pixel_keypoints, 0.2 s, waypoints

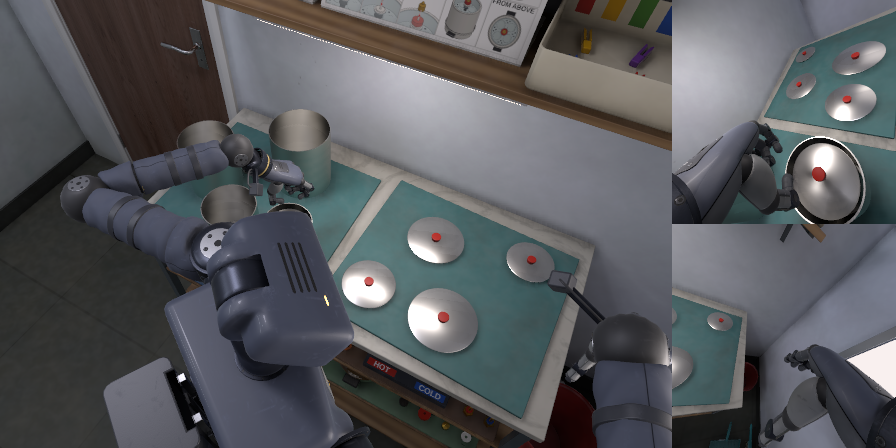R 398 197 700, -1 59 80, 86 -41 31, 96, tips 15 -12 123, 21 106 124, 4 106 125, -13 107 122, -28 104 102. L -114 -58 1186, 0 60 80, -95 24 -18, 20, tips 17 -22 107, 17 -71 108, 7 -43 74, -10 -40 66, -21 -39 60. Base. Camera 1113, 1 -59 -80

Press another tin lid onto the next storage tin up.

R804643501 L451416500446468500463462501t500499500i500500500m500500500r500500499l500500500 B500500485
